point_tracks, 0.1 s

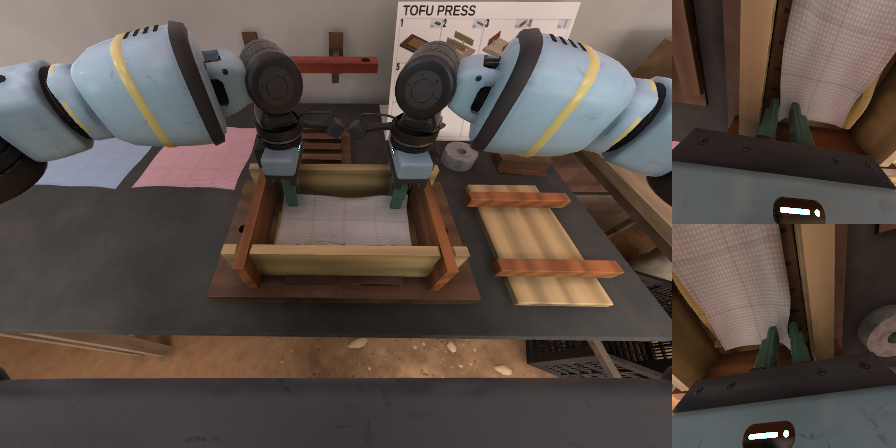R 116 -51 454, 0 63 78, 1 -78 63, 16. L -85 -56 458, 0 64 77, -2 77 -64, 16. Base. Head 0 55. Camera 407, 0 -57 -82
0: (409.4, 142.1, 0.361)
1: (395.6, 203.8, 0.443)
2: (392.8, 190.8, 0.465)
10: (281.5, 139.3, 0.366)
11: (290.9, 201.4, 0.446)
12: (293.5, 188.7, 0.469)
base: (0.000, 0.000, 0.000)
head: (-0.001, 0.959)

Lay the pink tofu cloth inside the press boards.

0: (411.5, 136.3, 0.351)
1: (396.8, 200.2, 0.434)
2: (394.0, 186.9, 0.456)
10: (280.1, 134.1, 0.357)
11: (290.1, 198.1, 0.438)
12: (292.7, 185.2, 0.461)
